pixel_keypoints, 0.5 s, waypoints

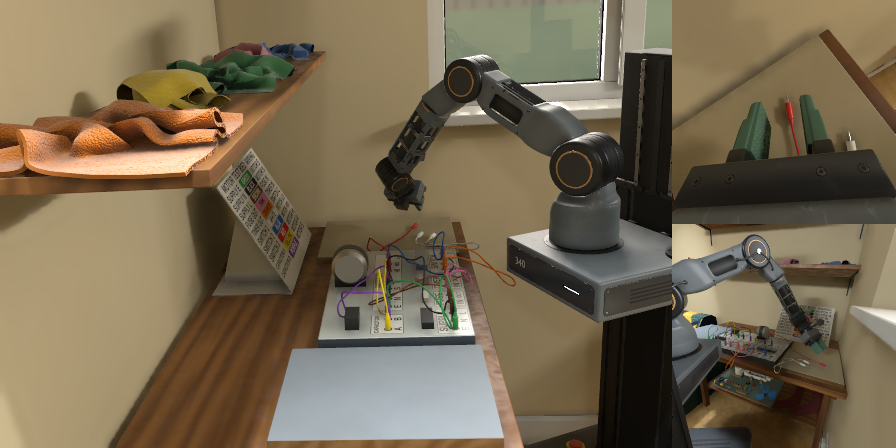R 209 -61 2013, 35 34 87, 89 16 -42, 34. Base. Camera 676, -6 -95 -31

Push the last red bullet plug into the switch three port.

R562465513566483513584484513 B500500500
